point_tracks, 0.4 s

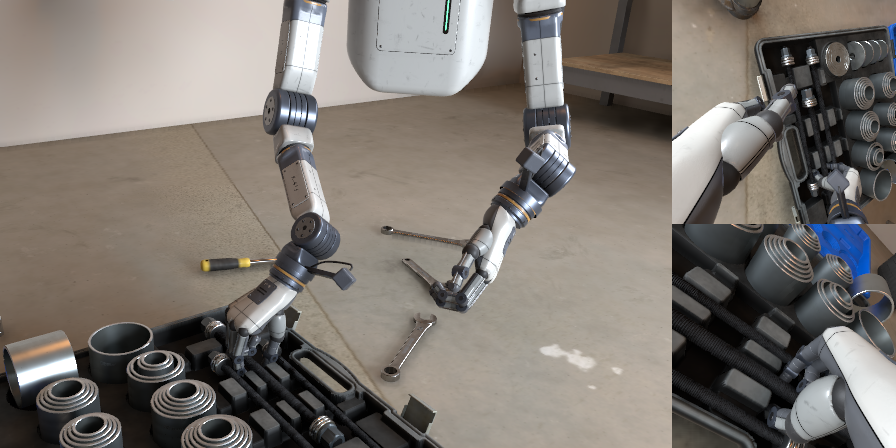R -124 220 1034, -10 94 33, -79 13 -60, 11, tips 16 28 124, 15 65 125, 6 44 74, -10 40 66, -22 39 59. L 124 60 957, -95 22 22, -14 -93 34, 0, tips 64 -95 79, 23 -81 105, 5 -84 112, -13 -78 106, -31 -69 91. Camera 643, 4 -93 -38
0: (258.4, 296.3, 0.994)
1: (261.9, 365.0, 1.043)
2: (244.3, 370.2, 1.024)
3: (0.016, 0.028, 0.124)
4: (0.015, 0.065, 0.125)
5: (0.006, 0.044, 0.074)
6: (-0.010, 0.040, 0.066)
7: (-0.022, 0.039, 0.059)
10: (509.0, 247.4, 0.931)
11: (421.8, 258.6, 0.961)
12: (424.3, 272.2, 0.954)
13: (0.064, -0.095, 0.079)
14: (0.023, -0.081, 0.105)
15: (0.005, -0.084, 0.112)
16: (-0.013, -0.078, 0.106)
17: (-0.031, -0.069, 0.091)

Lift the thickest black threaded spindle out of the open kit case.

0: (257.7, 298.1, 0.994)
1: (259.4, 367.3, 1.041)
2: (245.3, 371.5, 1.026)
3: (0.015, 0.032, 0.124)
4: (0.015, 0.061, 0.125)
6: (-0.010, 0.040, 0.067)
7: (-0.021, 0.039, 0.060)
